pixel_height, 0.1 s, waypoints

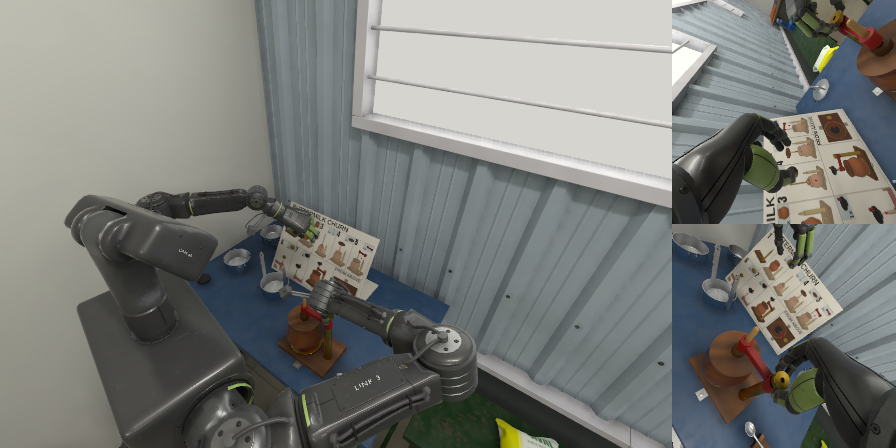R -8 743 593, 0 100 0, 19 0 98, 22, tips 15 28 124, 24 65 125, 6 65 126, -10 43 56, -22 42 51. L -86 681 876, 33 87 38, -88 13 46, 32, tips 15 -23 124, 23 -70 125, 7 -70 126, -10 -40 66, -22 -39 60. Base. Camera 961, 1 58 81, 100 -2 0

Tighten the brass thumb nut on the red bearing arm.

R327314218500595499486t501518494i498490497m500490496r500500500l500500500 L306236280500501500501t500501500i500500500m500499500r500499499l501499499 B500500500
